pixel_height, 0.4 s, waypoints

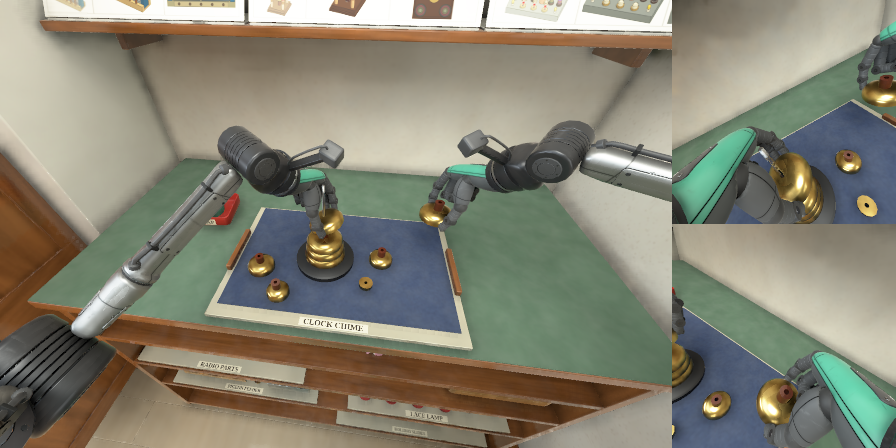R 206 338 403, -28 96 -2, -4 1 100, 38, tips 15 10 124, 15 82 125, 6 45 63, -10 43 56, -22 42 51. L -18 345 391, 28 96 -6, -21 0 -98, 62, tips 15 -8 125, 24 -85 126, 6 -85 125, -10 -43 56, -22 -42 51. Base. Camera 483, 0 68 74, 100 -1 0

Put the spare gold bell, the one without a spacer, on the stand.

R437211146500500500485t502529495i503471494m500500500r500500500l501499501 L325229106500500500485t501486499i499506500m500508499r500501500l501501501 B500500500
